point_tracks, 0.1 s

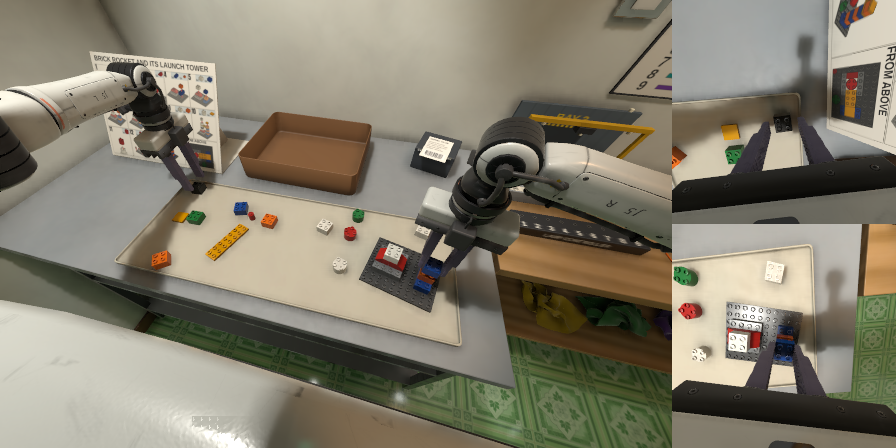R 194 80 470, 0 62 78, 89 36 -29, 30. L -409 -127 679, 0 62 78, 17 -77 61, 48. Base. Head 14 52. Camera 499, 0 -62 -78
0: (457.4, 226.8, 0.375)
1: (420.3, 258.4, 0.477)
2: (445.9, 268.9, 0.462)
10: (169.4, 141.3, 0.585)
11: (198.5, 171.0, 0.700)
12: (185.6, 186.7, 0.658)
base: (0.000, 0.000, 0.000)
head: (0.250, 0.900)

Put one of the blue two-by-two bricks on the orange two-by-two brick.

0: (455.7, 229.2, 0.382)
1: (426.5, 262.9, 0.479)
2: (436.4, 267.1, 0.473)
10: (172.4, 145.9, 0.594)
11: (200.5, 174.6, 0.709)
12: (188.1, 190.3, 0.667)
